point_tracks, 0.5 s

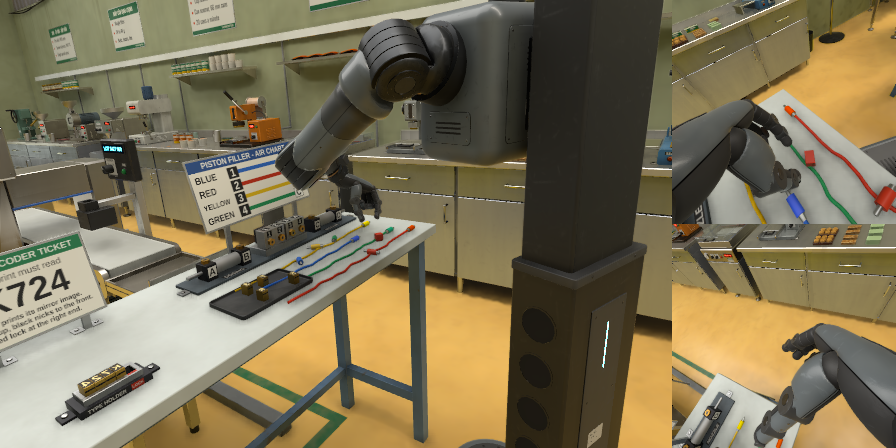R 312 -347 1341, -68 69 26, 43 8 90, 96, tips 17 -13 122, 29 106 123, 6 107 125, -18 107 121. L 93 -24 1299, 21 98 -4, -80 15 -59, 19, tips 17 -22 124, 26 -70 125, 6 -44 75, -13 -40 67. Base. Camera 445, -8 -95 -30
0: (470.0, 75.8, 1.310)
1: (435.2, 100.4, 1.289)
2: (443.7, 112.7, 1.393)
3: (0.017, -0.013, 0.122)
4: (0.029, 0.106, 0.123)
5: (0.006, 0.107, 0.125)
6: (-0.018, 0.107, 0.121)
10: (358.3, 174.2, 1.304)
11: (362.1, 215.5, 1.288)
12: (372.2, 213.6, 1.310)
13: (0.017, -0.022, 0.124)
14: (0.026, -0.070, 0.125)
15: (0.006, -0.044, 0.075)
16: (-0.013, -0.040, 0.067)
base: (0.000, 0.000, 0.000)

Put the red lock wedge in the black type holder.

0: (470.0, 75.8, 1.310)
1: (435.1, 100.5, 1.289)
2: (443.6, 112.7, 1.393)
10: (363.9, 182.1, 1.291)
11: (367.9, 223.9, 1.274)
12: (378.0, 221.8, 1.297)
